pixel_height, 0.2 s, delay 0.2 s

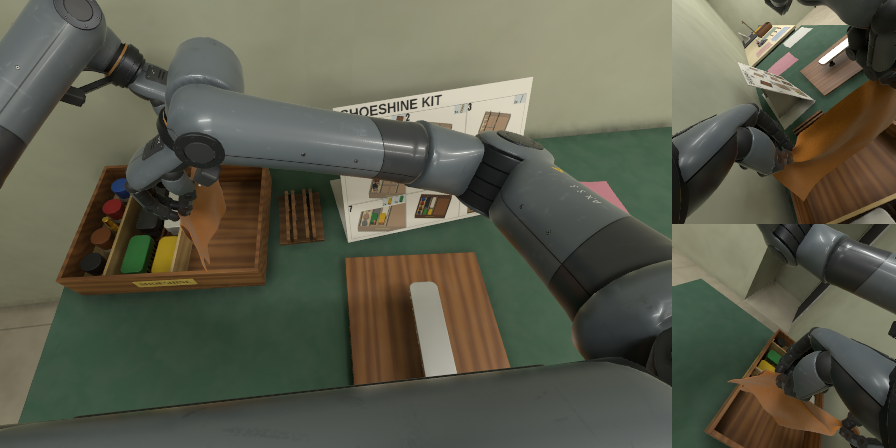R -237 403 275, 0 100 -1, -100 0 -9, 0, tips 17 44 121, 24 57 124, 6 54 123, -14 43 57. L -257 421 445, 0 100 0, -99 0 -10, 0, tips 18 -43 122, 24 -57 125, 6 -54 124, -14 -43 57. Base. Head -6 58. Camera 661, 0 85 53, 100 0 0

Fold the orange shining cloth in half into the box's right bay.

R198196260500503500500t503518492i499488495m500492496r500500500 L215132237501503499500t502480491i499514494m500510495r500500500 B500500500 E501500
